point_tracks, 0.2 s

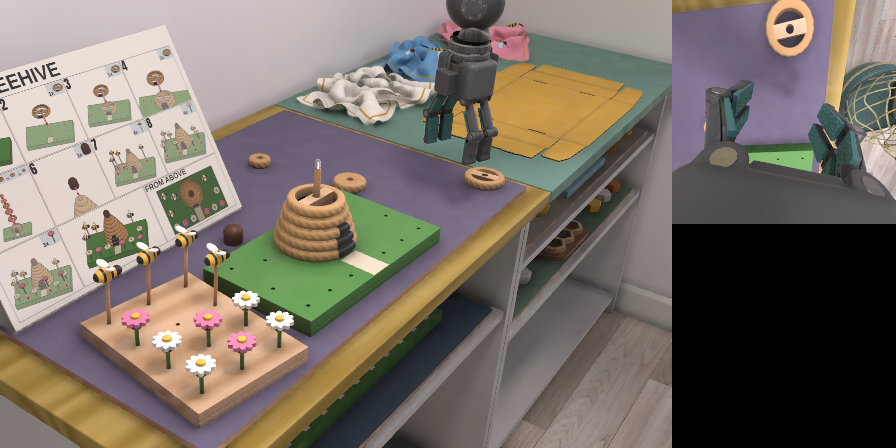R 194 -128 1360, -5 87 48, 55 43 -72, 82. Camera 1414, 5 -87 -49
0: (465.2, 71.9, 1.302)
1: (435.6, 132.3, 1.397)
2: (476.9, 155.3, 1.324)

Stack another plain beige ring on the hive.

0: (482.8, 78.0, 1.343)
1: (453.8, 135.9, 1.439)
2: (494.0, 158.8, 1.365)
